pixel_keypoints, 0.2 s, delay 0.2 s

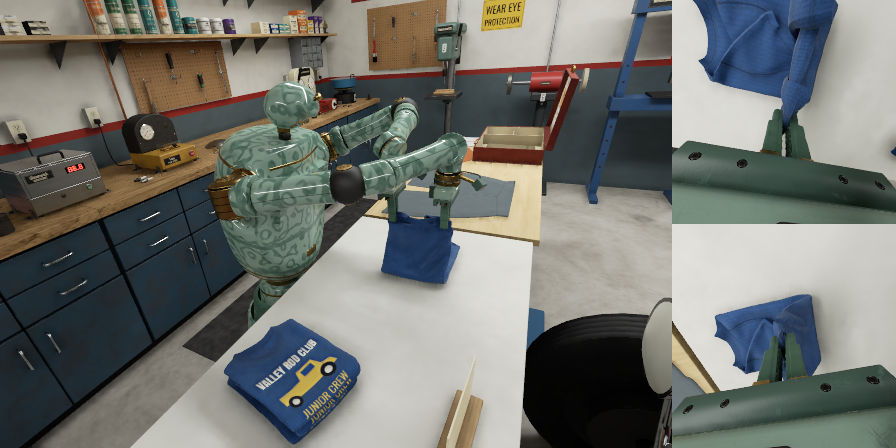R 308 -3 961, 8 89 45, -48 43 -77, 6. L 175 -23 1028, 12 90 42, -48 42 -76, 6. Base. Camera 631, -8 -89 -45

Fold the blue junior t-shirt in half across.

R609442481607500478605504485 L553434487554492491556489484 B500499518
